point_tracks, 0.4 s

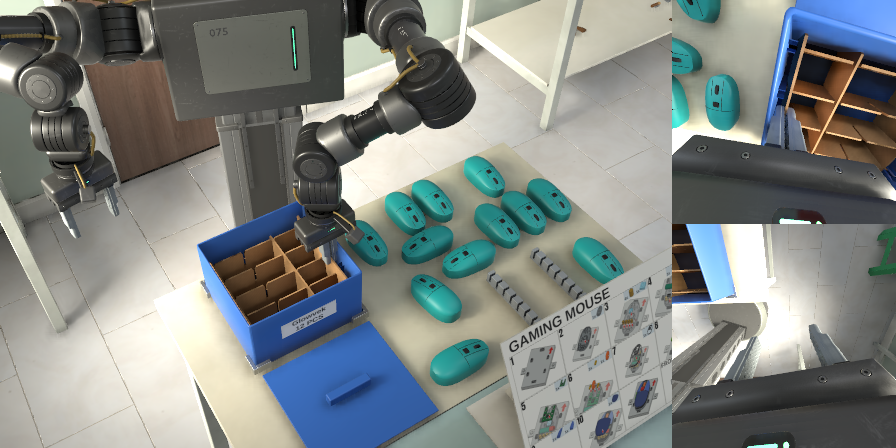R -433 -8 1350, 2 68 73, -74 50 -45, 68. L -13 65 1514, 7 65 75, -85 43 -29, 2. Base. Camera 2078, -2 -68 -73
0: (74.7, 169.1, 1.262)
1: (114.5, 206.3, 1.369)
2: (71.1, 230.7, 1.330)
10: (323.3, 215.8, 1.423)
11: (323.5, 257.7, 1.511)
12: (333.0, 252.7, 1.517)
base: (0.000, 0.000, 0.000)

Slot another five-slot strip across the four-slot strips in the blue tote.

0: (74.8, 169.3, 1.262)
1: (114.6, 206.4, 1.369)
2: (71.2, 230.9, 1.330)
10: (325.1, 222.5, 1.439)
11: (323.7, 264.3, 1.525)
12: (334.2, 258.9, 1.533)
